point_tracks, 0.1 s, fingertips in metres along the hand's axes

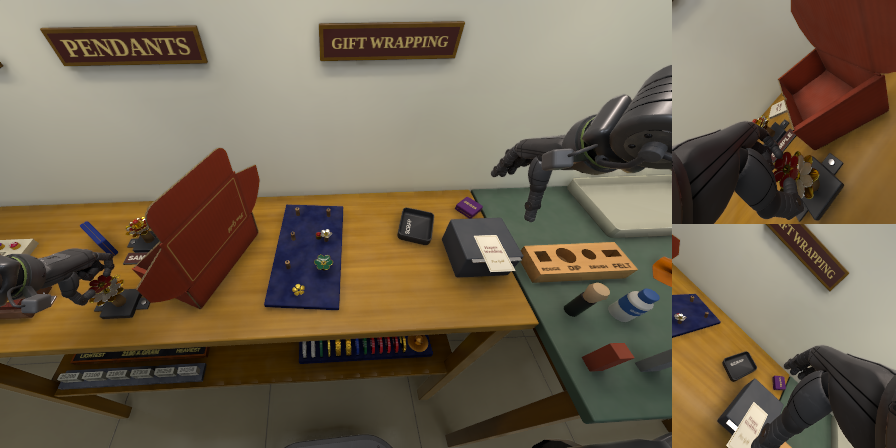R 275 -50 449, 0 66 75, -9 -75 65, 81, tips 13 -10 103, 18 89 104, 3 90 105, -11 90 102, -24 88 86. L -439 115 543, 1 66 76, -16 75 -65, 17, tips 14 -19 90, 14 -60 92, 5 -37 58, -9 -34 51, -18 -34 46. Base. Camera 564, 0 -65 -76
0: (557.5, 118.7, 0.358)
1: (529.8, 214.4, 0.416)
2: (497.6, 170.0, 0.482)
3 thumb: (0.013, -0.010, 0.103)
4 index: (0.018, 0.089, 0.104)
5 middle: (0.003, 0.090, 0.105)
6 ring: (-0.011, 0.090, 0.102)
7 little: (-0.024, 0.088, 0.086)
10: (52.8, 246.4, 0.453)
11: (93.4, 293.4, 0.531)
12: (106.9, 276.0, 0.555)
13 thumb: (0.014, -0.019, 0.090)
14 index: (0.014, -0.060, 0.092)
15 middle: (0.005, -0.037, 0.058)
16 ring: (-0.009, -0.034, 0.051)
17 little: (-0.018, -0.034, 0.046)
base: (0.000, 0.000, 0.000)

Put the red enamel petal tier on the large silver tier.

0: (557.5, 118.7, 0.358)
1: (529.9, 214.4, 0.416)
2: (497.6, 170.1, 0.482)
10: (53.7, 248.8, 0.455)
11: (94.6, 294.3, 0.535)
12: (106.8, 278.5, 0.557)
13 thumb: (0.014, -0.022, 0.089)
14 index: (0.014, -0.059, 0.091)
16 ring: (-0.009, -0.035, 0.051)
